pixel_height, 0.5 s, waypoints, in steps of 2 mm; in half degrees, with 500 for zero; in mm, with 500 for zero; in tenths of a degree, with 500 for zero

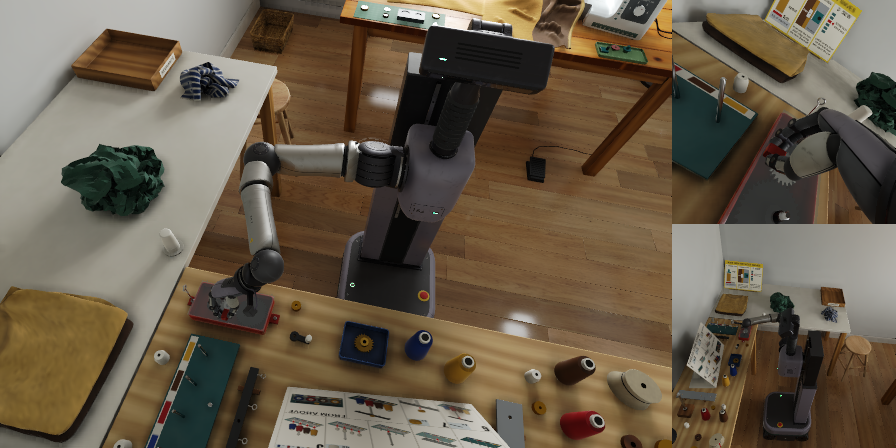R -213 904 334, -9 94 -33, -96 1 27, 8, tips 12 27 104, 20 48 105, 6 49 105, -8 36 47. Base. Camera 1728, 5 83 55, 100 -6 0

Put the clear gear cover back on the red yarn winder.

R224313410500500500492t500502500i499499500m500499500r500499501 B500500500
